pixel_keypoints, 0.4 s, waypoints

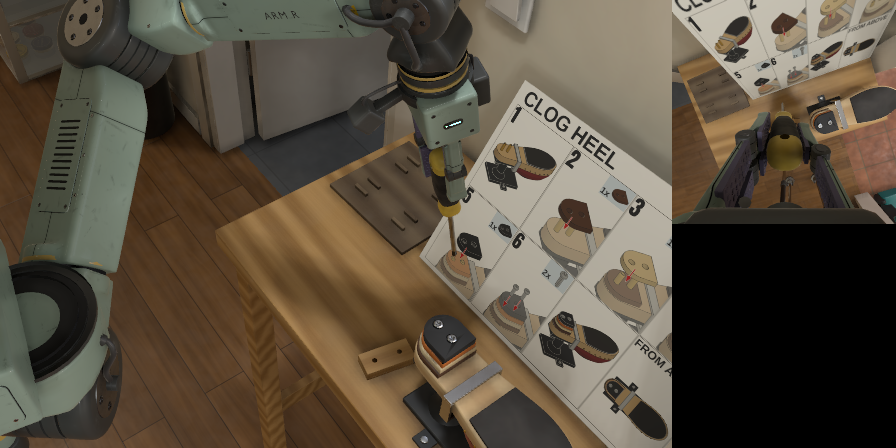R 120 -56 814, 21 56 80, 26 76 -59, 31. Base. Camera 1691, 0 -66 -75

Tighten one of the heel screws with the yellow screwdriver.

R620319443602437440641453457
